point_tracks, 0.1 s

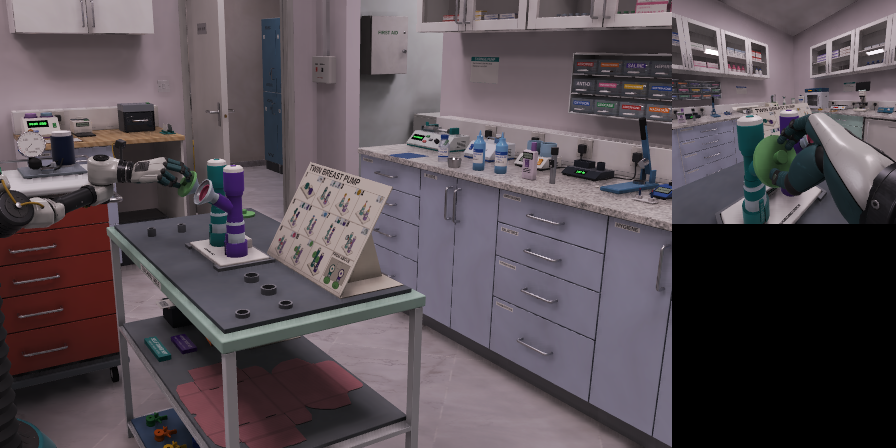R -444 -126 1940, 71 42 57, 71 -40 -58, 38, tips 15 20 124, 24 74 125, 6 72 125, -10 40 60, -21 40 54. Base. Camera 613, 0 -97 -26
0: (144.8, 159.7, 1.872)
1: (175.3, 183.8, 1.957)
2: (186.7, 174.9, 1.924)
3: (0.015, 0.020, 0.124)
4: (0.024, 0.074, 0.125)
5: (0.006, 0.072, 0.125)
6: (-0.010, 0.040, 0.060)
7: (-0.021, 0.040, 0.054)
base: (0.000, 0.000, 0.000)

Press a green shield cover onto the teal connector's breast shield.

0: (143.4, 158.7, 1.870)
1: (173.7, 183.0, 1.956)
2: (185.7, 173.8, 1.920)
3: (0.015, 0.019, 0.124)
4: (0.023, 0.075, 0.125)
5: (0.006, 0.074, 0.125)
6: (-0.010, 0.040, 0.063)
7: (-0.022, 0.040, 0.057)
